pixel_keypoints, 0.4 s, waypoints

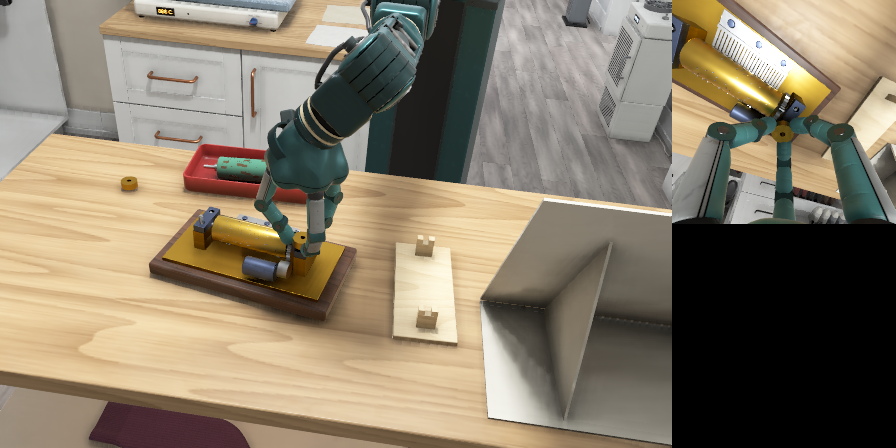R -40 17 808, -6 81 59, 97 18 -15, 20, tips 0 -20 151, 15 9 151, -16 9 151. Base. Camera 576, 6 -80 -59

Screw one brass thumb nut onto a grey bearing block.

R469397501453515501481523502t500499500i501500500m499500500 B500500500
